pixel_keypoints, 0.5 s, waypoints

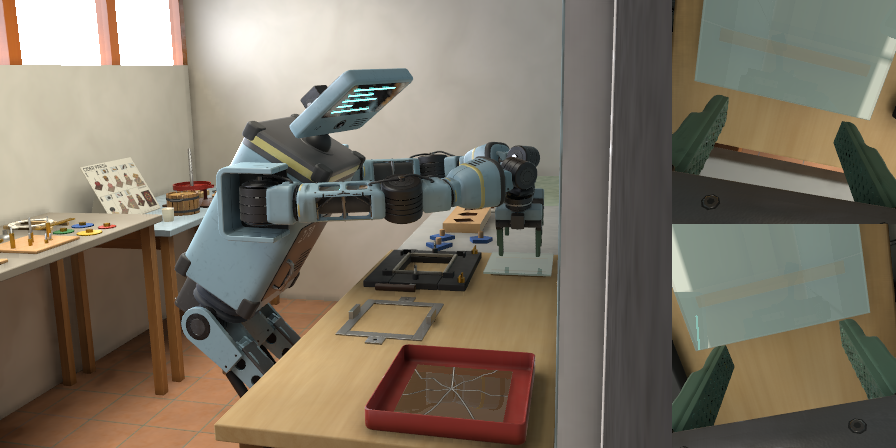R 467 68 1922, 11 93 36, 95 1 -31, 80. L 531 21 2141, 1 100 3, -96 0 29, 80. Base. Camera 533, -4 -98 -19

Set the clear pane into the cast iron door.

R681477501661541501701543501 L686450503667513503703513503 B500500500
